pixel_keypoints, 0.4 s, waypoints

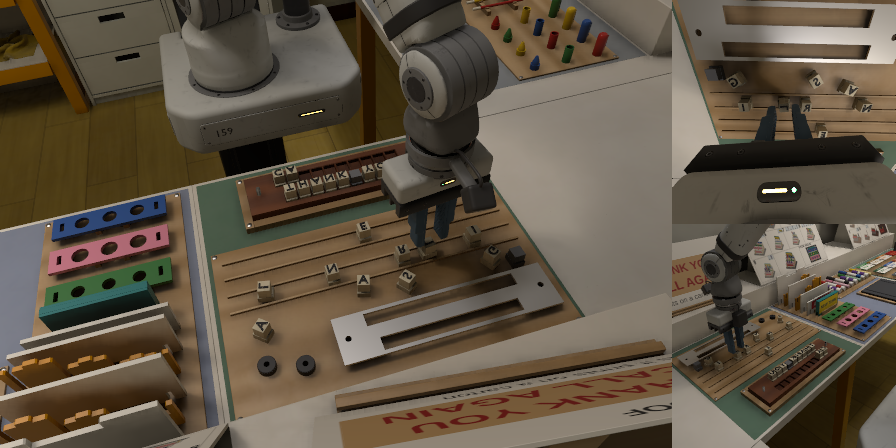R 115 9 646, 6 65 76, -93 32 -20, 22. Camera 1349, -6 -65 -75

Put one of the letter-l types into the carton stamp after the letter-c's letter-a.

R598420526
